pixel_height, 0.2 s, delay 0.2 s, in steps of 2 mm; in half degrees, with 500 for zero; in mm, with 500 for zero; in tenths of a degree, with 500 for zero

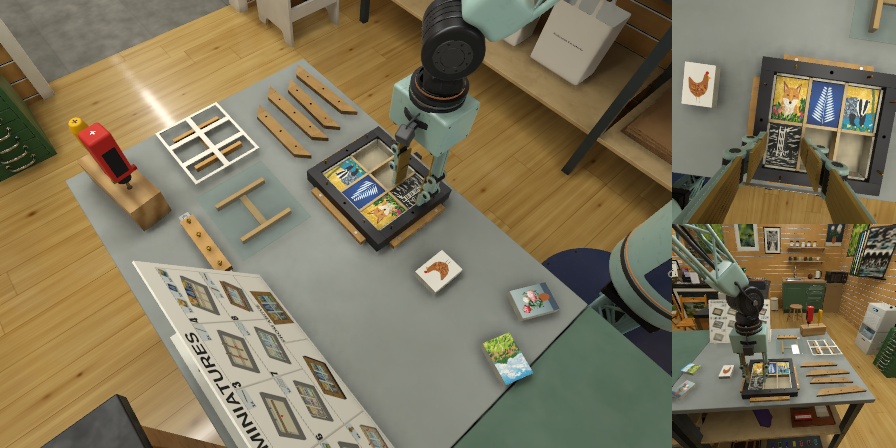R 165 706 515, 0 100 0, -63 0 78, 59. Base. Camera 1583, 1 86 51, 100 -1 0

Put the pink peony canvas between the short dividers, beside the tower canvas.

R420177455500485501500
